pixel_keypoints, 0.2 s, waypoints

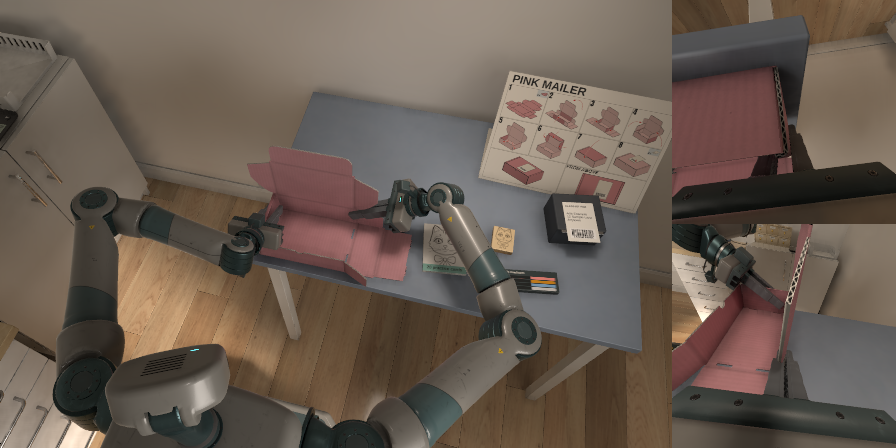R 50 -29 1358, -79 12 60, 24 -84 48, 2. L -165 -38 1386, 21 -42 88, -97 -20 14, 17. Base. Camera 1207, -3 -51 -86

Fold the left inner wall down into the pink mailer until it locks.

R556475505517488506518481503 L421506505432477504439480506 B500500500
